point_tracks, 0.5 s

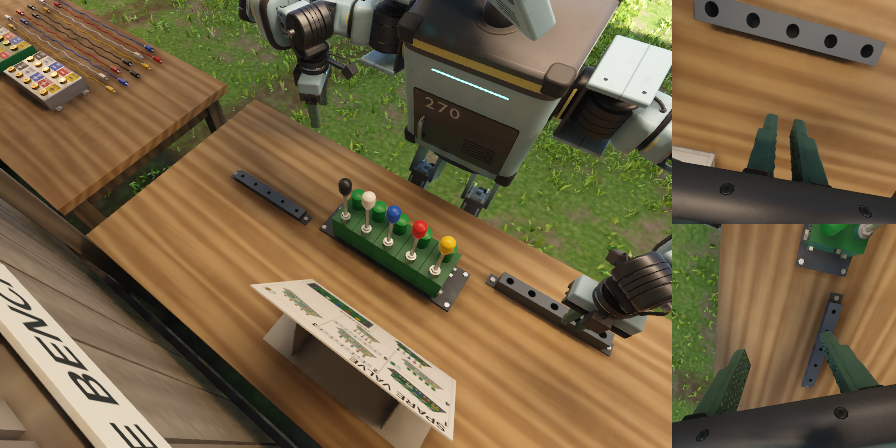R -40 -270 875, 5 52 85, -21 84 -50, 70. L 472 195 724, 2 52 85, 80 50 -33, 14. Base. Camera 904, -3 -52 -85
0: (313.4, 65.8, 0.773)
1: (322.5, 97.8, 0.897)
2: (313.9, 123.4, 0.852)
10: (610.6, 300.7, 0.622)
11: (581.8, 326.2, 0.719)
12: (564.3, 316.1, 0.730)
base: (0.000, 0.000, 0.000)

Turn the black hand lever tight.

done
